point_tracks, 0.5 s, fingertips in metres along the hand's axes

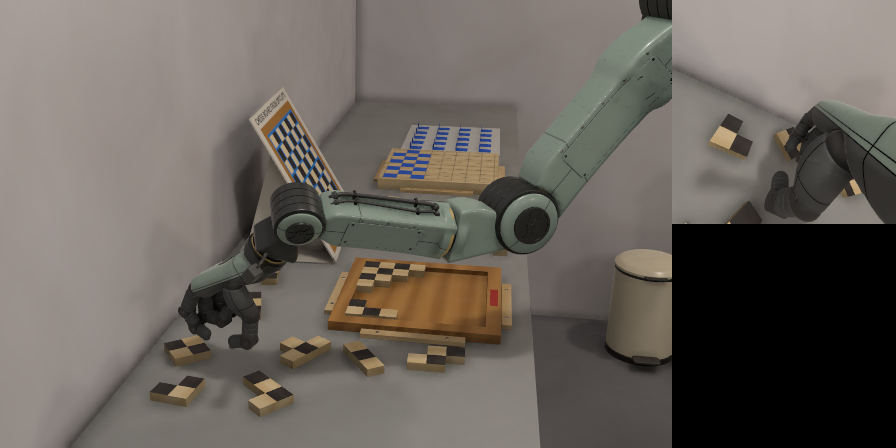R -176 184 1276, -2 93 36, -88 -18 44, 19, tips 23 29 129, 23 83 130, 8 52 89, -14 48 80. Base. Camera 660, 0 -94 -34
0: (217.8, 271.1, 1.233)
1: (230.8, 345.6, 1.267)
2: (209.9, 339.3, 1.284)
3 thumb: (0.023, 0.029, 0.129)
4 index: (0.023, 0.083, 0.130)
5 middle: (0.008, 0.052, 0.089)
6 ring: (-0.014, 0.048, 0.080)
base: (0.000, 0.000, 0.000)

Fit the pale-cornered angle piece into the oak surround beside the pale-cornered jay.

0: (186.5, 297.0, 1.194)
1: (201.0, 372.4, 1.231)
2: (177.3, 367.4, 1.242)
3 thumb: (0.023, 0.029, 0.128)
4 index: (0.022, 0.083, 0.130)
5 middle: (0.008, 0.052, 0.090)
